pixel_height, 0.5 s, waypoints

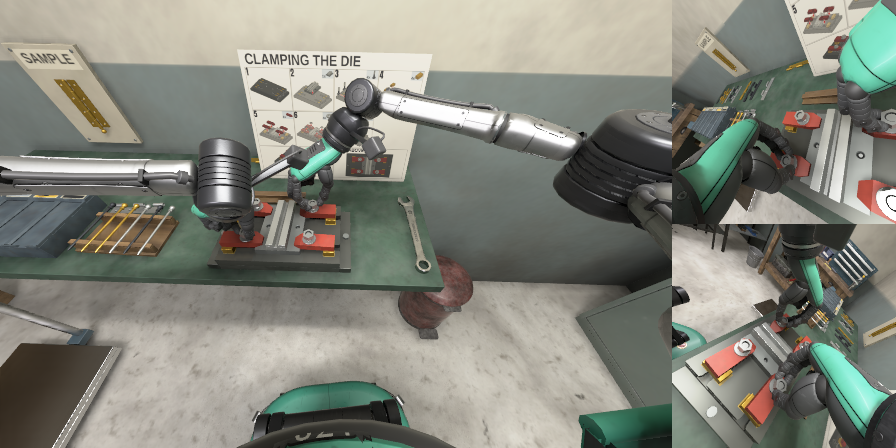R -47 344 352, 0 100 0, -97 0 -25, 12, tips 16 32 123, 24 59 125, 6 60 124, -10 40 64, -21 39 58. L -172 344 270, 0 100 -1, 68 0 -74, 12, tips 15 -35 123, 24 -62 125, 6 -62 124, -10 -41 64, -21 -39 58. Base. Camera 427, 1 76 64, 100 -1 0

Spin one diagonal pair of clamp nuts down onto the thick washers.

R312201084501601500488t500517494i498491498m500493497r500500494l501500496 L243230084500603500488t502482493i498510497m499509497r500500495l500500496 B500500500
